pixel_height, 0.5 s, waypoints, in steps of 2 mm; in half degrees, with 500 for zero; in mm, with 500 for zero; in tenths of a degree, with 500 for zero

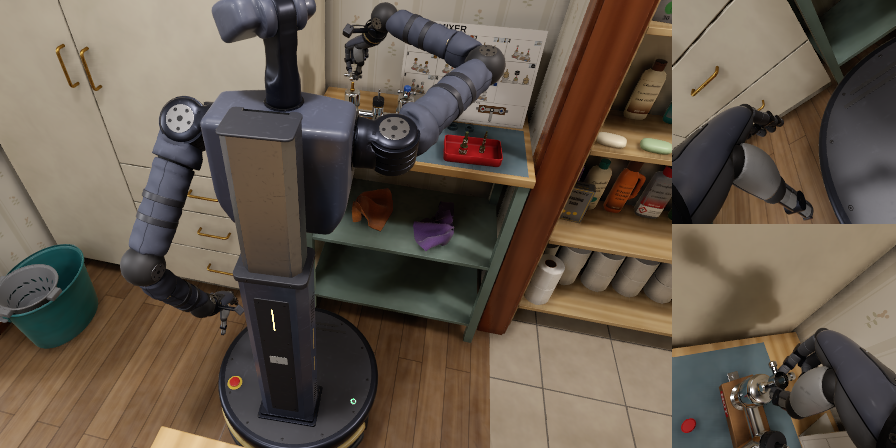R 63 630 1347, -3 100 -2, -51 0 86, 7, tips 15 32 124, 16 64 125, 6 45 63, -10 42 57, -22 42 51. L -334 1264 902, 0 100 0, -16 0 -99, 96, tips 15 12 123, 21 -106 124, 4 -106 125, -13 -107 122, -28 -104 102. Base. Camera 1673, 1 68 73, 100 -1 0

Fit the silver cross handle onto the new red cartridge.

R352080510500500499493t501513496i502487496m500500500r500500500l500500500 L228315204 B500500500
